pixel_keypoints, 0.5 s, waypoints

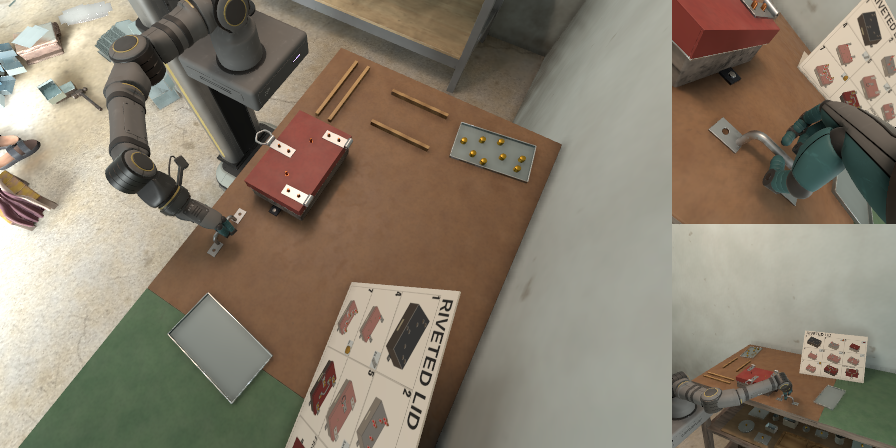R -257 12 716, 9 39 92, 87 42 -26, 8, tips 14 25 90, 15 53 92, 5 36 63. Base. Camera 702, -1 -35 -94

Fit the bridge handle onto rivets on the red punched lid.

R364473506385505504392510507t500504500i501493500m500500500 B500500500
